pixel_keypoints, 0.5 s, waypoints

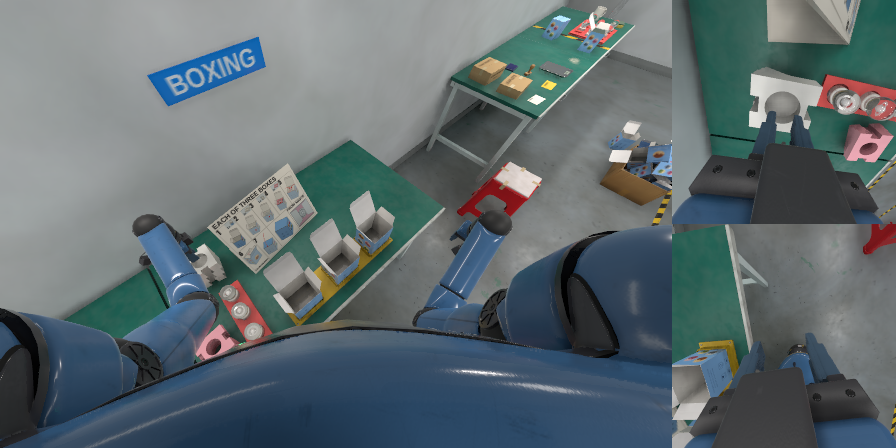R 455 68 808, 15 31 94, 73 61 -32, 60. L -545 120 849, 0 50 87, 67 64 -37, 24. Base. Camera 990, 0 -50 -87

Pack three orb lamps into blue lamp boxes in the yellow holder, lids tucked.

R639513500 L345535560366559554361548552
